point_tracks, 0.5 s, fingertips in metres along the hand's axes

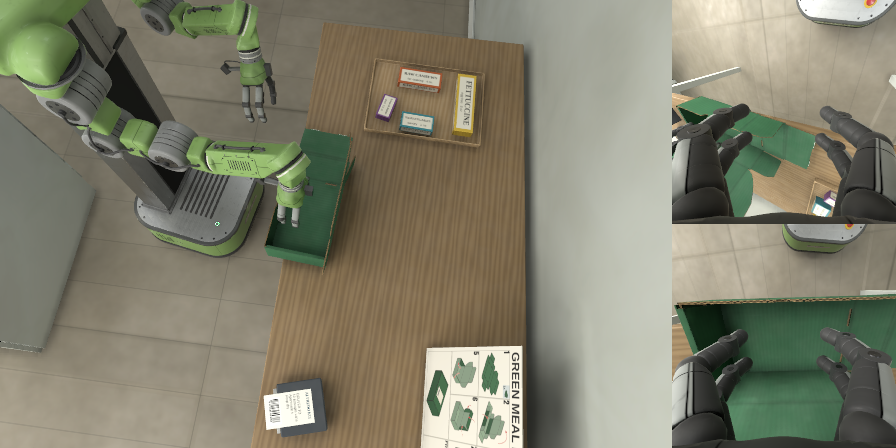R -111 -51 1277, -3 33 94, 21 -92 33, 80, tips 19 -48 147, 18 49 147, -18 48 147, -18 -48 147. L -209 -328 1354, 9 71 69, 18 -70 69, 78, tips 18 48 146, 18 -47 147, -18 -47 146, -18 47 147. Base. Camera 2089, 1 -34 -94
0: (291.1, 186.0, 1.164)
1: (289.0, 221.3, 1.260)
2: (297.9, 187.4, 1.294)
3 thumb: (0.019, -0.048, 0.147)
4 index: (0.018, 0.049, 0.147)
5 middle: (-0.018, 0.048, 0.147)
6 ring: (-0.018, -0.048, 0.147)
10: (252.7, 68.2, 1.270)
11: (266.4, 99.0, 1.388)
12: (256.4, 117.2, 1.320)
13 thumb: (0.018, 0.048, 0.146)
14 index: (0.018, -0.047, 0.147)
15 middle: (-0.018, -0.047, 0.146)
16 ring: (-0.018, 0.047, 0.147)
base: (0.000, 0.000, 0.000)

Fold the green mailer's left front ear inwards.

0: (290.4, 192.3, 1.248)
1: (285.3, 224.4, 1.344)
2: (293.3, 192.3, 1.378)
4 index: (0.018, 0.049, 0.146)
5 middle: (-0.018, 0.048, 0.146)
10: (253.2, 68.7, 1.272)
11: (265.0, 102.5, 1.378)
12: (258.4, 114.5, 1.333)
13 thumb: (0.018, 0.034, 0.146)
14 index: (0.018, -0.024, 0.147)
15 middle: (-0.018, -0.024, 0.147)
16 ring: (-0.018, 0.025, 0.147)
